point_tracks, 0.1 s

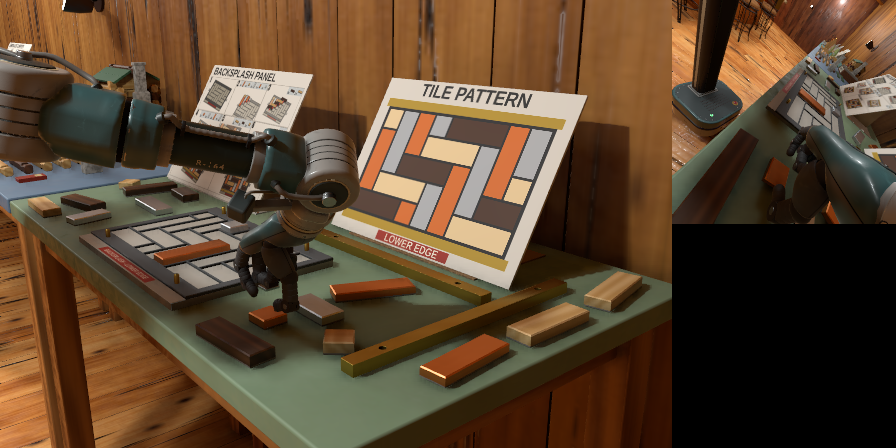R -89 105 895, 0 95 31, -64 -24 73, 27, tips 17 18 107, 16 76 108, 6 44 74, -10 40 66, -21 39 60. Base. Camera 1232, -2 -96 -29
0: (263.2, 215.4, 0.857)
1: (276.4, 310.6, 0.877)
2: (255.7, 298.6, 0.912)
3: (0.017, 0.018, 0.107)
4: (0.016, 0.076, 0.108)
5: (0.006, 0.044, 0.074)
6: (-0.010, 0.040, 0.066)
7: (-0.021, 0.039, 0.060)
base: (0.000, 0.000, 0.000)

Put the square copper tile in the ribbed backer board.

0: (264.0, 227.0, 0.862)
1: (277.3, 321.4, 0.882)
2: (256.5, 309.1, 0.917)
